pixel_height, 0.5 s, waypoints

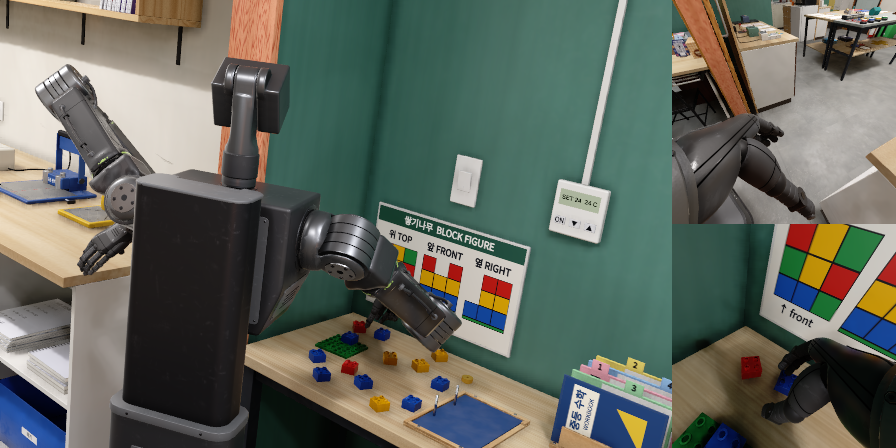R 192 737 1921, -32 92 20, 54 0 84, 47, tips 13 9 105, 20 69 106, 5 69 105, -9 34 54, -18 33 48. L -463 594 1745, -26 82 52, 71 -21 67, 81, tips 13 10 103, 18 -89 104, 3 -89 105, -11 -90 102, -24 -88 86. Base. Camera 790, 3 25 97, 99 -12 0

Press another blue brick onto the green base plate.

R384319050500495499499t499500500i500500500m501500500r500500501l501500501 L101257196500500500500 B500500500
